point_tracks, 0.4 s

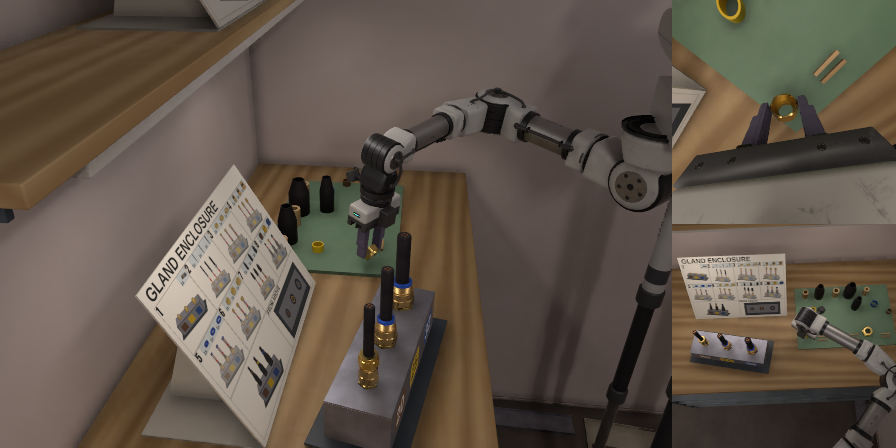R 71 49 1244, -8 82 56, 69 -36 63, 38. Base. Camera 708, -1 -87 -49
0: (375.0, 198.5, 1.177)
1: (359.4, 251.5, 1.226)
2: (377.2, 241.0, 1.263)
base: (0.000, 0.000, 0.000)

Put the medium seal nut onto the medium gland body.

0: (361.2, 195.6, 1.202)
1: (360.1, 252.2, 1.233)
2: (374.2, 243.1, 1.265)
